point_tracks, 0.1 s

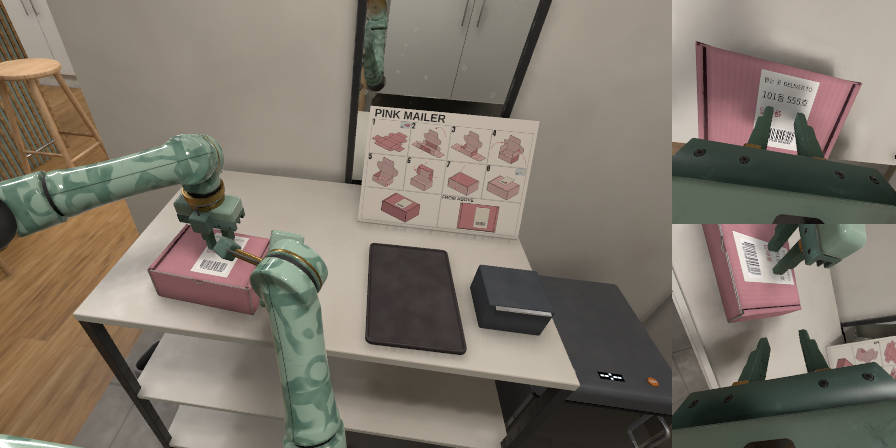R -105 71 628, -24 3 97, 17 -98 7, 41. L -233 41 720, -2 70 71, 98 16 -13, 30. Base. Camera 597, 5 -78 -63
0: (281.7, 269.6, 0.511)
1: (272.3, 280.1, 0.626)
2: (278.5, 246.2, 0.630)
10: (206.0, 198.9, 0.635)
11: (231.6, 245.3, 0.717)
12: (208.4, 241.1, 0.724)
base: (0.000, 0.000, 0.000)

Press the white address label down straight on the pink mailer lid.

0: (284.2, 269.1, 0.512)
1: (272.6, 287.4, 0.625)
2: (281.4, 239.0, 0.632)
10: (205.8, 204.4, 0.637)
11: (231.0, 250.4, 0.719)
12: (208.0, 246.1, 0.725)
